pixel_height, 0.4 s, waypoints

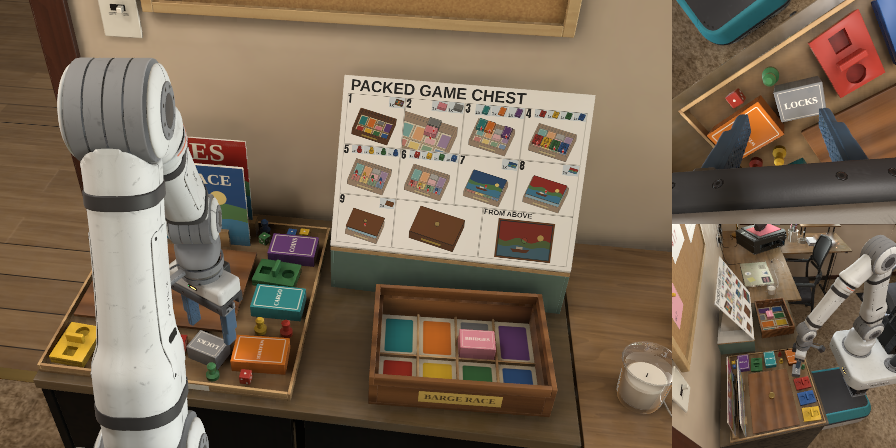R -205 912 841, 1 100 0, -82 1 57, 66. Base. Camera 1007, 0 64 77, 100 0 0

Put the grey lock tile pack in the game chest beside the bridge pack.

R199327085500484501500 B500500500
